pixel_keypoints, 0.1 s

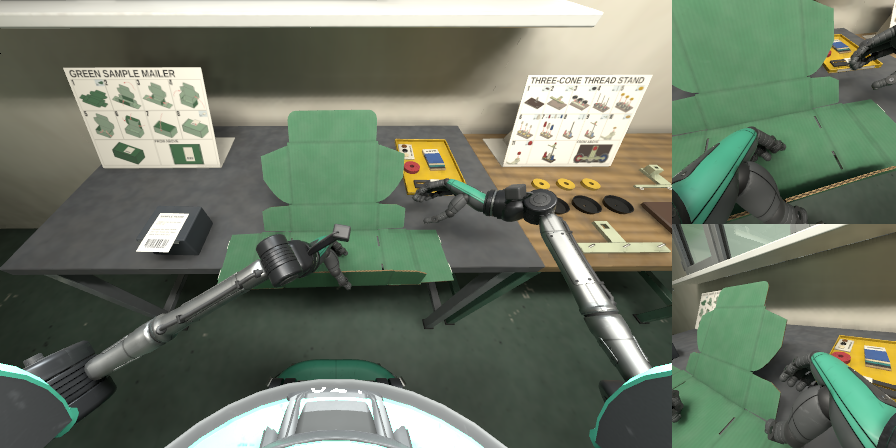R 225 -42 579, -73 44 52, -23 -88 42, 54, tips 15 12 124, 21 81 125, 4 81 125, -12 81 121, -27 84 109. L 19 104 534, 53 62 58, 9 63 -77, 85, tips 15 1 124, 21 -96 127, 4 -101 125, -10 -92 121, -28 -97 106. Base. Head 0 47. Camera 1305, 0 -60 -80

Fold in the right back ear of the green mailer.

R619432587581485581570447573t499500500i500500500m500500500r500500500l500500500 L479521514510591513506544504t500499500i500496498m500500500r498496501l500501500 B500500500 E500500
